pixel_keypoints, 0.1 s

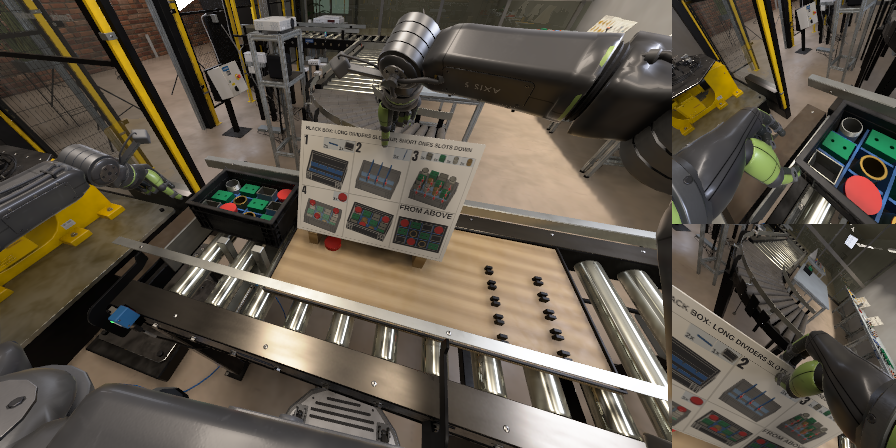R 115 -196 520, 2 60 80, 27 -77 58, 0, tips 15 40 123, 23 55 124, 6 53 125, -10 43 56, -22 42 51. L -475 -98 656, 32 41 85, 69 52 -51, 35, tips 15 -12 124, 15 -82 126, 7 -43 74, -10 -40 66, -22 -39 60. Base. Head 10 47. Camera 556, 0 -68 -73

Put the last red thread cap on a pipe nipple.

R557283440546378451548370452t503524488i498491496m499485491r500499500l500500500 L293410500341456497334442503t500500500m500500499r500500500l500500499 B500500500
